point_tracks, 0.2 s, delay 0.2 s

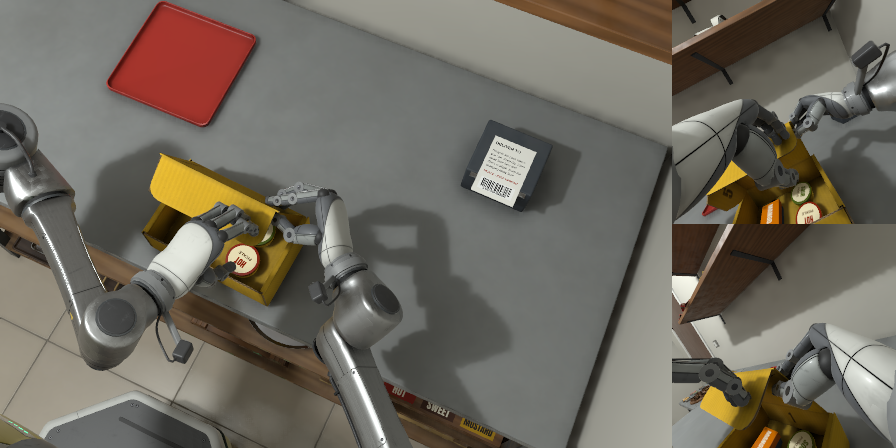R -93 -35 1165, -83 -28 48, 34 -94 4, 0, tips 15 32 133, 24 47 133, 6 49 134, -12 50 131. L -145 37 1127, 41 -4 91, -41 89 22, 49, tips 13 -18 134, 25 -84 135, 6 -82 135, -11 -84 131. Base. Camera 1253, -1 -37 -93
0: (339.9, 221.9, 1.108)
1: (272.5, 206.3, 1.165)
2: (277.0, 194.0, 1.166)
3: (0.015, 0.032, 0.133)
4: (0.024, 0.047, 0.133)
5: (0.006, 0.049, 0.134)
6: (-0.012, 0.050, 0.131)
10: (190.0, 253.5, 1.018)
11: (228.6, 267.9, 1.135)
12: (246.2, 227.2, 1.120)
13: (0.013, -0.018, 0.134)
14: (0.025, -0.084, 0.135)
15: (0.006, -0.082, 0.135)
16: (-0.011, -0.084, 0.131)
base: (0.000, 0.000, 0.000)

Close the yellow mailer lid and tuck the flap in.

0: (331.5, 236.5, 1.108)
1: (266.5, 219.4, 1.169)
2: (269.5, 206.9, 1.166)
3: (0.009, 0.071, 0.115)
4: (0.019, 0.032, 0.124)
5: (0.005, 0.036, 0.126)
6: (-0.011, 0.046, 0.130)
10: (188.9, 277.7, 1.051)
11: (228.9, 283.1, 1.168)
12: (244.1, 244.4, 1.148)
15: (0.006, -0.083, 0.136)
16: (-0.012, -0.084, 0.131)
